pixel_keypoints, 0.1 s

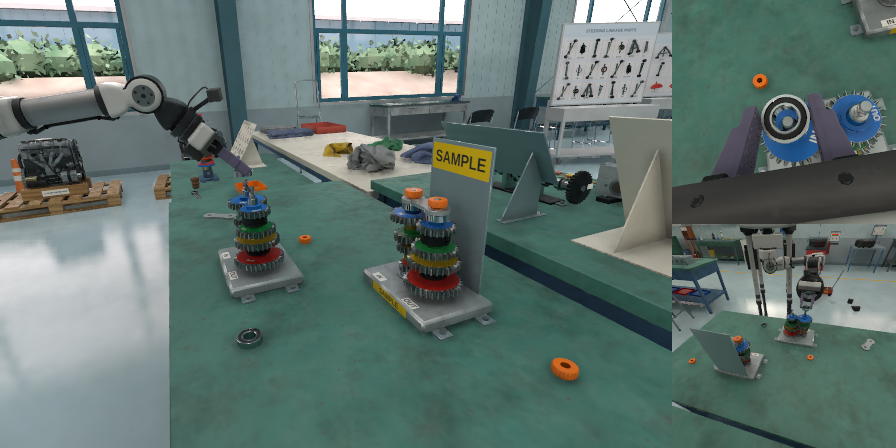R -205 -122 812, 68 54 49, 39 30 -87, 41. Base. Camera 389, -3 -94 -35

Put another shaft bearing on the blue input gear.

R359363502404414497408420507 B500500500
